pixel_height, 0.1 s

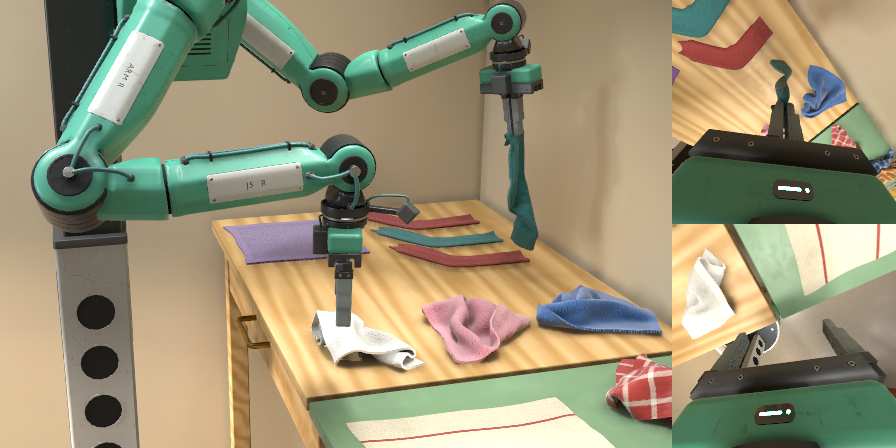R 10 537 1339, -2 100 0, 1 0 -100, 110. L 345 390 1864, 14 99 0, 76 -11 -64, 3. Base. Camera 846, 0 30 95, 100 0 0

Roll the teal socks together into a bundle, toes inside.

R342301309 L512138441500500500501 B500500500
